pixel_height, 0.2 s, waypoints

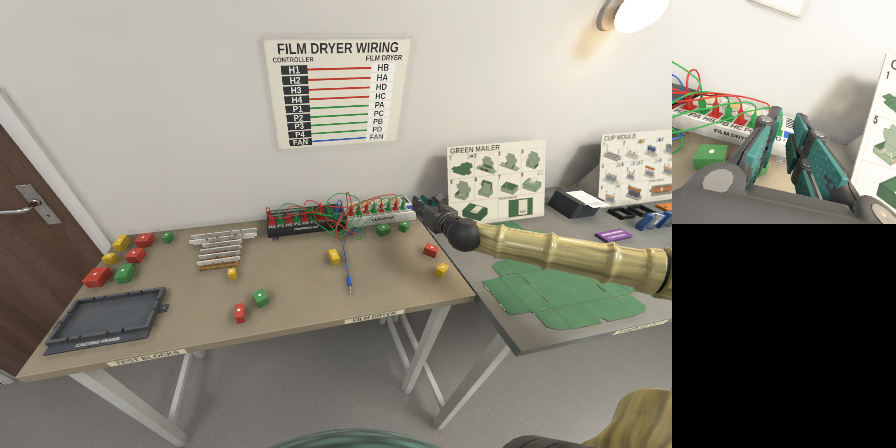R 285 476 722, -21 21 95, 98 0 22, 18. Base. Head -17 38. Camera 614, 0 61 79, 100 0 0

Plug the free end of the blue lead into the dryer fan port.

R417206143481502496500 B500500500
